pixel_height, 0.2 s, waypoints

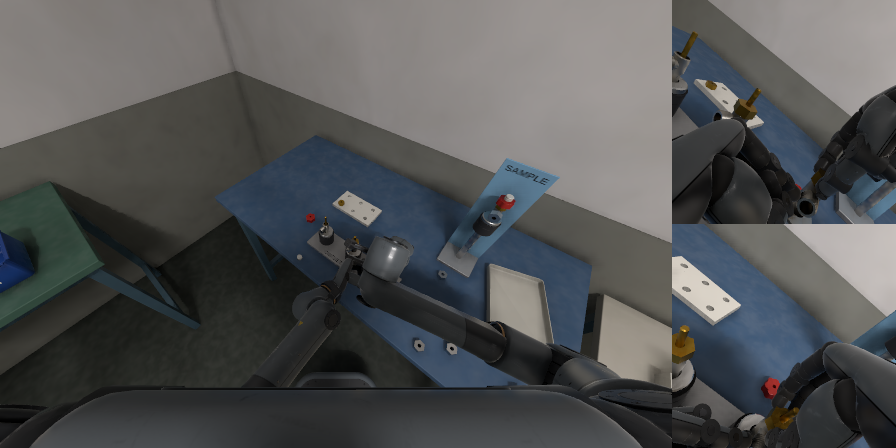R 151 574 309, 0 100 0, 62 0 78, 17, tips 16 30 123, 25 64 125, 6 64 124, -14 43 56. L 115 610 302, 96 26 9, 9 0 -100, 0, tips 23 -44 81, 24 -48 124, 6 -44 75, -13 -40 67. Base. Head 0 52. Camera 695, 0 79 62, 100 0 0

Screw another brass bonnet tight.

R388261122500500500501t500499500i500501500m500501500r500500500 L374270086t500500499i500498500m500500500r500500500 B500500500
